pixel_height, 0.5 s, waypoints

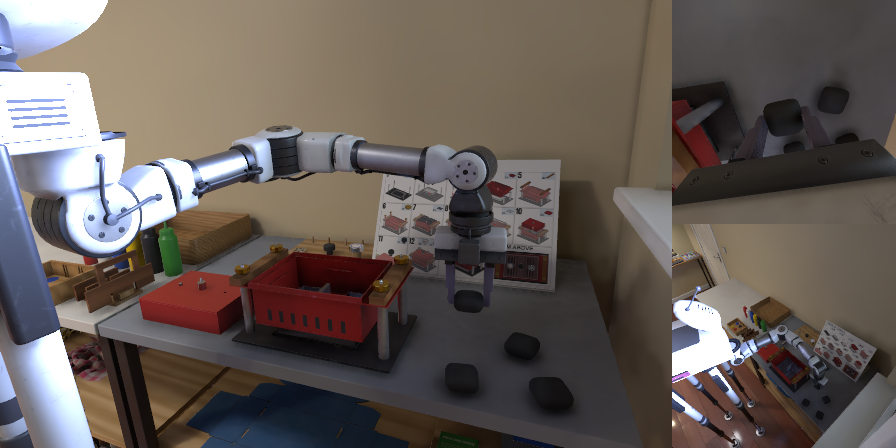R 208 336 662, 0 100 1, 94 0 -33, 47. Base. Camera 423, -2 28 96, 100 6 0

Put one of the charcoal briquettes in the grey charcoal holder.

R432236193500503501490
